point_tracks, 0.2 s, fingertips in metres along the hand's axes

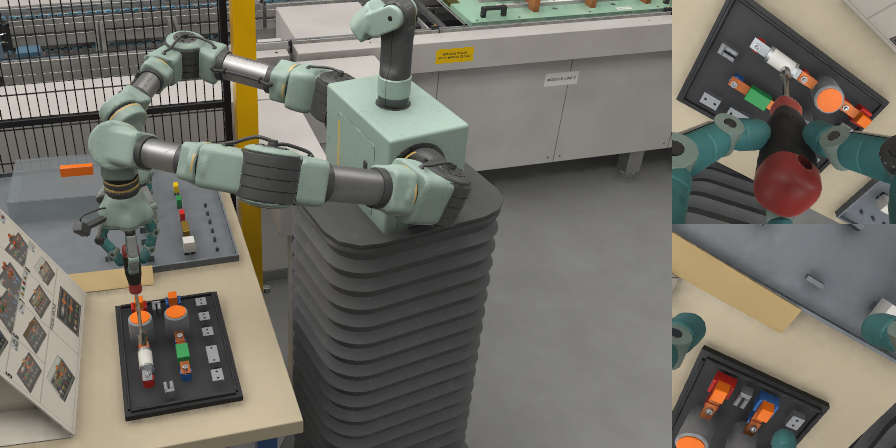R -437 -23 1812, -3 83 55, 96 -12 24, 104, tips 0 -60 147, 51 30 147, -52 30 147. L -367 67 1495, -3 83 56, -98 -12 13, 24, tips 0 21 145, 18 -7 144, -15 -12 144. Base. Camera 2027, 3 -83 -56
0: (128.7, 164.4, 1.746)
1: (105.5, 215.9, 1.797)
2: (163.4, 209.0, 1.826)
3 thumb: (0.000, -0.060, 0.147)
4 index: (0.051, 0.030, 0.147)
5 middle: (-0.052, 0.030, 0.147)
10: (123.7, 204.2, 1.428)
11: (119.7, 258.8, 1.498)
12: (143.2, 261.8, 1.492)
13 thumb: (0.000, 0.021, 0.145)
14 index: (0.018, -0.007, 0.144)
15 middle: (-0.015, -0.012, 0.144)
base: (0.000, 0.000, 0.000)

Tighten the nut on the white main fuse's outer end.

0: (128.9, 164.3, 1.746)
1: (105.6, 215.7, 1.797)
2: (163.6, 208.9, 1.826)
3 thumb: (0.000, -0.061, 0.147)
4 index: (0.052, 0.030, 0.147)
10: (124.2, 207.7, 1.420)
11: (123.9, 266.3, 1.481)
12: (139.9, 261.7, 1.493)
13 thumb: (0.000, 0.004, 0.136)
14 index: (-0.005, 0.003, 0.130)
15 middle: (0.005, 0.003, 0.130)
